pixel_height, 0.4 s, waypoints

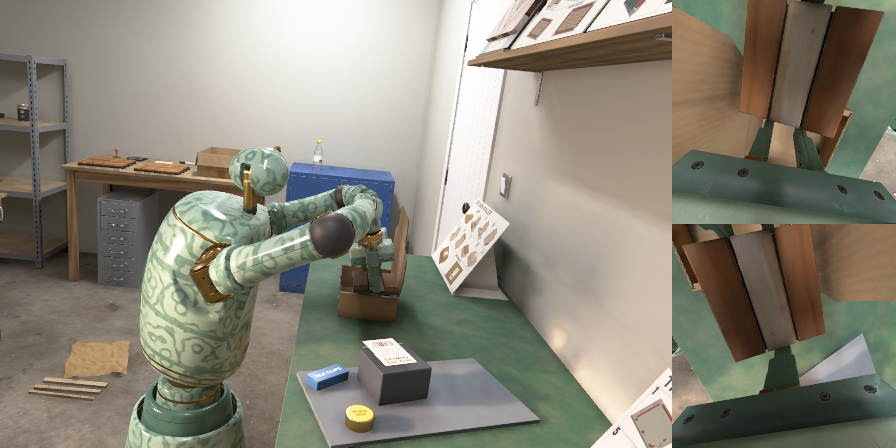R 154 491 1314, 24 97 2, 97 -24 -2, 0. L 153 498 1454, 24 97 -5, -97 24 2, 28. Base. Camera 632, 2 24 97, 100 -10 0

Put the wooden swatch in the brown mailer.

R375285143502500500500 L371271135499501500499 B500514500
